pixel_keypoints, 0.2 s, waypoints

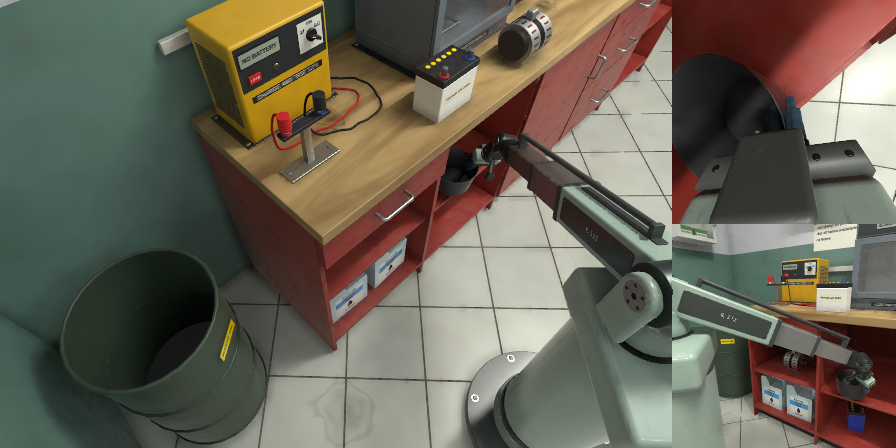R 518 -219 1624, -22 22 95, 97 -1 22, 9. Camera 1682, -6 -59 -80

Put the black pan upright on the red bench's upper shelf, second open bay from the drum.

R643385519626402520629403517
